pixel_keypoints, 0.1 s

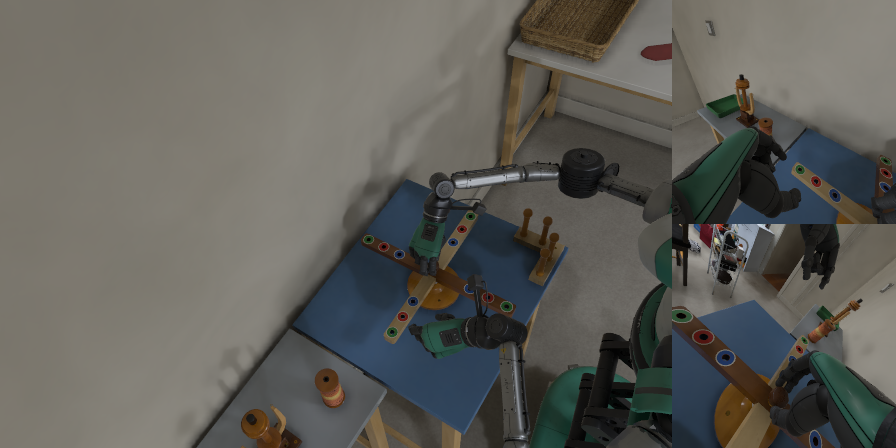R 252 105 1481, 15 59 80, -43 76 -48, 26, tips 15 26 125, 24 66 126, 6 66 125, -10 40 66, -21 39 59. L 201 219 1266, -10 -2 99, 93 -35 8, 28, tips 16 -17 125, 16 -77 126, 7 -43 74, -10 -40 66, -21 -39 59. Base. Camera 1401, -15 -58 -80

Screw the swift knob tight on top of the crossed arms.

R595520500596552498595567501t500501500i500496500m500497500r500500499l500500500 L604663500600639500578652500t500500500i500500500m499500500r500500499l500500500 B500500500
